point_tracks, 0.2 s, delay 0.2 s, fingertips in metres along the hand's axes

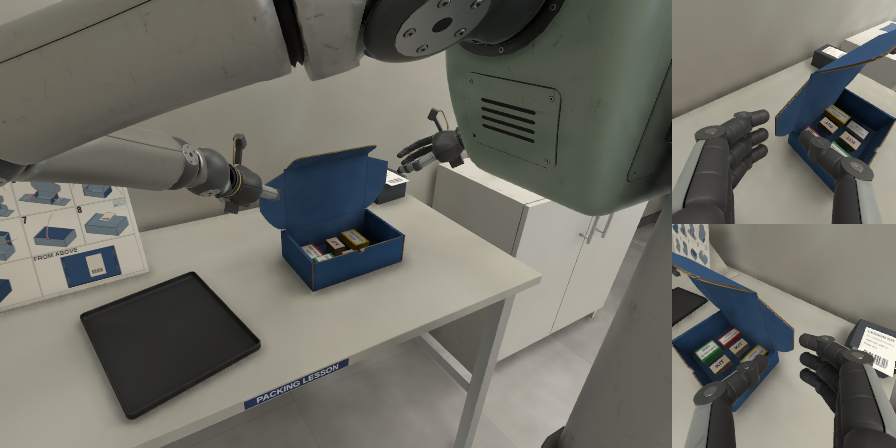R 179 -152 1048, -80 34 49, 31 -47 83, 36, tips 0 -27 145, 23 26 147, 0 26 146, -23 25 146. L -167 -64 878, 17 8 98, 97 14 -18, 35, tips 0 27 145, 23 -25 147, 0 -26 147, -23 -26 146. Base. Camera 577, 2 -88 -48
0: (448.8, 143.4, 0.989)
1: (403.0, 167.7, 1.025)
2: (406.6, 160.1, 1.071)
3 thumb: (0.000, -0.027, 0.145)
4 index: (0.023, 0.026, 0.147)
5 middle: (0.000, 0.026, 0.146)
6 ring: (-0.023, 0.025, 0.146)
10: (233.7, 183.5, 0.760)
11: (269.2, 194.9, 0.873)
12: (245.1, 191.6, 0.883)
13 thumb: (0.000, 0.027, 0.145)
14 index: (0.023, -0.025, 0.147)
15 middle: (0.000, -0.026, 0.147)
16 ring: (-0.023, -0.026, 0.146)
base: (0.000, 0.000, 0.000)

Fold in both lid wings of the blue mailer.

0: (429.4, 147.1, 1.009)
1: (385.3, 171.5, 1.042)
2: (388.9, 163.6, 1.089)
4 index: (0.023, 0.026, 0.146)
5 middle: (0.000, 0.025, 0.146)
10: (245.7, 183.9, 0.795)
11: (277.3, 195.1, 0.908)
12: (254.2, 192.0, 0.917)
13 thumb: (0.000, 0.026, 0.145)
14 index: (0.023, -0.024, 0.147)
15 middle: (0.000, -0.025, 0.147)
16 ring: (-0.023, -0.026, 0.147)
